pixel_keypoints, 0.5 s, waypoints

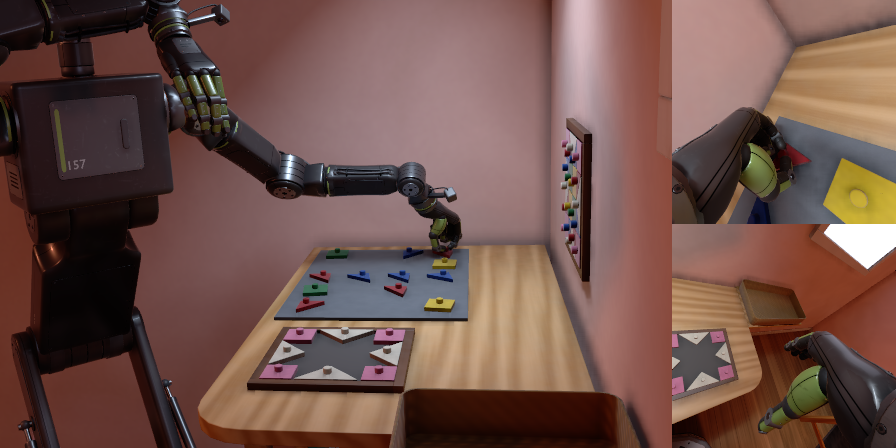R -205 -157 1225, 5 97 23, 56 16 -81, 96, tips 15 -12 123, 21 106 124, 4 106 125, -13 107 122, -28 104 102. L 270 69 1913, 4 97 24, -74 19 -65, 3, tips 17 -32 106, 18 -57 108, 7 -43 74, -10 -40 65, -21 -39 59. Base. Camera 1311, -6 -97 -23

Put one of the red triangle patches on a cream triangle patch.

R362233500354347500385353500 L599451490596525492601523489t500496499i500504498m500500495r500500496l501500496 B500500500
